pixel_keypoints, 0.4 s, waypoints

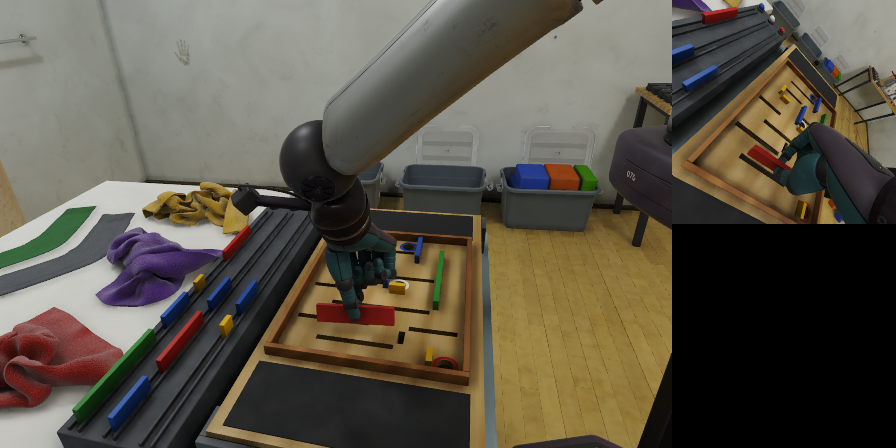R 26 109 594, 11 96 25, 29 -27 92, 0, tips 16 38 124, 16 57 126, 6 44 67, -10 41 60, -22 41 54. Base. Camera 481, -6 -89 -45

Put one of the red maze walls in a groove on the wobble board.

R509505496517641500521630500t500506499i501495498m500500500r500500500l501500500 B500500500
